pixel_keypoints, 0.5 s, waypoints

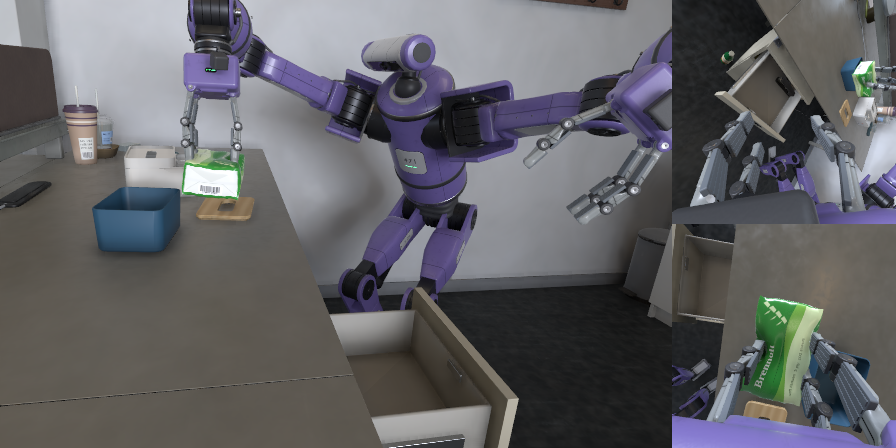R -217 -123 810, -1 100 5, -99 0 -16, 58. L 295 -55 604, -67 64 38, -68 -73 2, 80. Camera 553, 6 -95 -31

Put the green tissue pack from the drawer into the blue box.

R320287545340387542300384547 L805338501
